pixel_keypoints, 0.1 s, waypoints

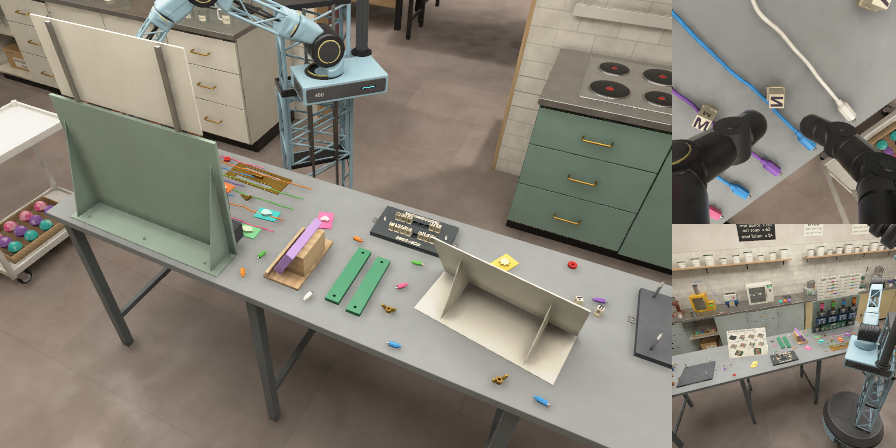R -805 -295 1991, -8 76 64, -95 14 -28, 27, tips 0 -26 176, 30 125 157, 0 24 178, -30 122 159. Base. Camera 1192, -1 -75 -66

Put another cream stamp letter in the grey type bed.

R294354507307392507291395506t500499500i500499501m500501500r500504496 B500500500
